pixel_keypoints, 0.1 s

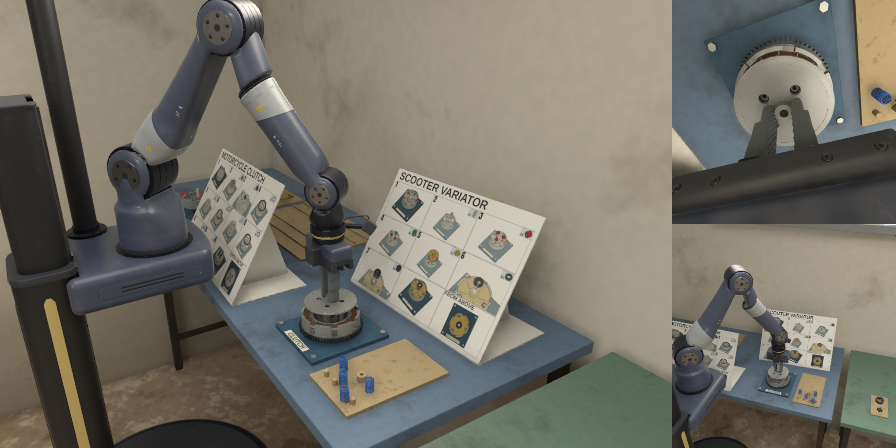R -12 141 1128, 3 93 37, 50 31 -81, 18. Base. Camera 639, -2 -93 -37

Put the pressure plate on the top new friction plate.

R491524501490599498497609504 B500500500
